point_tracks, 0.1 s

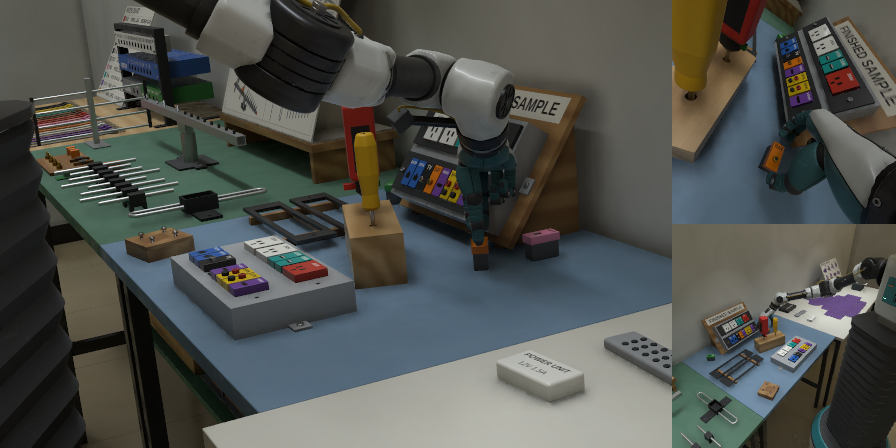R 191 4 1502, 10 96 25, 11 -26 96, 56, tips 15 11 124, 24 82 125, 6 83 125, -10 40 66, -22 39 59. Base. Camera 455, -10 -96 -25
0: (470.8, 138.4, 1.472)
1: (477.5, 233.9, 1.465)
2: (476.9, 218.9, 1.538)
3: (0.015, 0.011, 0.124)
4: (0.024, 0.082, 0.125)
5: (0.006, 0.083, 0.125)
6: (-0.010, 0.040, 0.066)
7: (-0.022, 0.039, 0.059)
base: (0.000, 0.000, 0.000)

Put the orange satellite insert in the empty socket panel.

0: (471.6, 141.2, 1.473)
1: (478.2, 236.7, 1.467)
2: (477.6, 221.6, 1.540)
4: (0.024, 0.083, 0.125)
7: (-0.021, 0.039, 0.059)
